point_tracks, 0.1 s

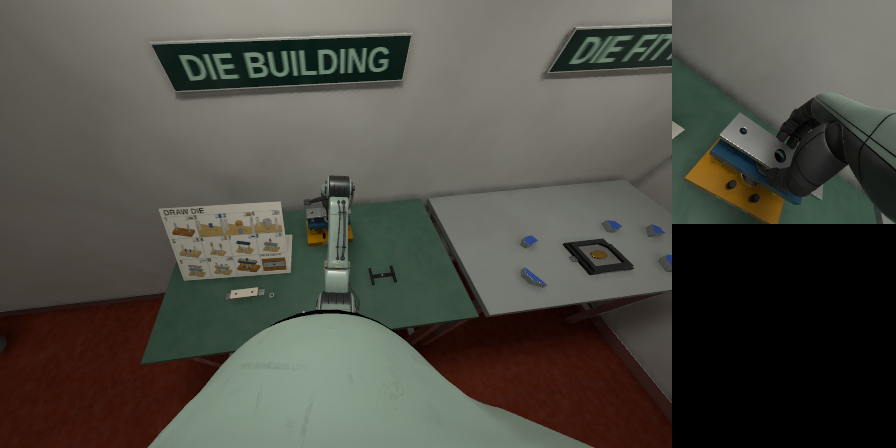R -29 -57 910, 0 62 78, -14 -78 61, 42, tips 20 26 148, 30 87 150, 8 87 150, -14 51 68. Base. Head -6 52. Camera 846, 0 -61 -79
0: (327.0, 187.0, 0.816)
1: (328.8, 214.8, 0.891)
2: (326.9, 203.5, 0.929)
3: (0.020, 0.026, 0.148)
4: (0.030, 0.087, 0.150)
5: (0.008, 0.087, 0.150)
6: (-0.014, 0.051, 0.068)
base: (0.000, 0.000, 0.000)
head: (-0.101, 0.909)

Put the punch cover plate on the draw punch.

0: (327.1, 187.4, 0.818)
1: (328.6, 213.7, 0.897)
2: (327.1, 205.2, 0.926)
3: (0.023, 0.057, 0.139)
4: (0.029, 0.070, 0.146)
5: (0.007, 0.071, 0.145)
6: (-0.014, 0.050, 0.068)
